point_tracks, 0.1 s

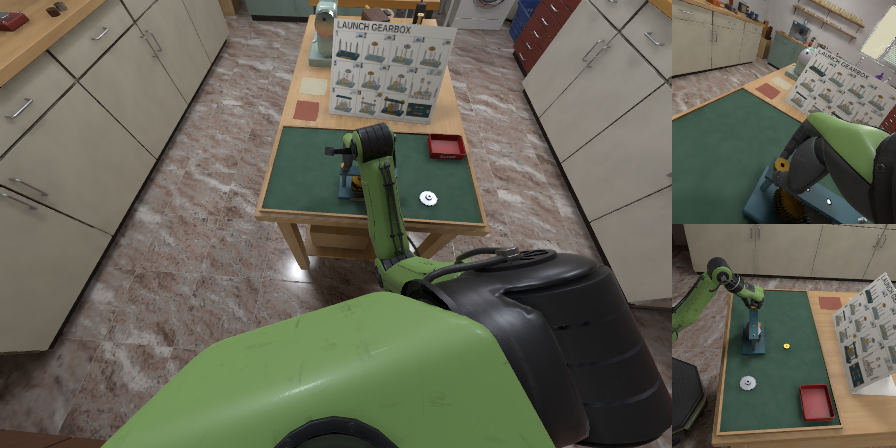R 27 -173 659, -16 42 89, 1 -90 43, 8, tips 16 32 124, 16 65 125, 6 44 66, -10 41 58. Base. Camera 639, 0 -45 -89
0: (353.6, 132.5, 0.552)
1: (344.2, 168.1, 0.653)
2: (344.1, 160.7, 0.665)
3: (0.016, 0.032, 0.124)
4: (0.016, 0.065, 0.125)
5: (0.006, 0.044, 0.066)
6: (-0.010, 0.041, 0.058)
base: (0.000, 0.000, 0.000)

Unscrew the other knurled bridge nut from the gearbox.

0: (340.3, 133.8, 0.548)
1: (345.0, 166.7, 0.655)
2: (342.2, 161.7, 0.662)
3: (0.017, 0.046, 0.119)
4: (0.018, 0.050, 0.120)
5: (0.006, 0.045, 0.063)
6: (-0.010, 0.042, 0.056)
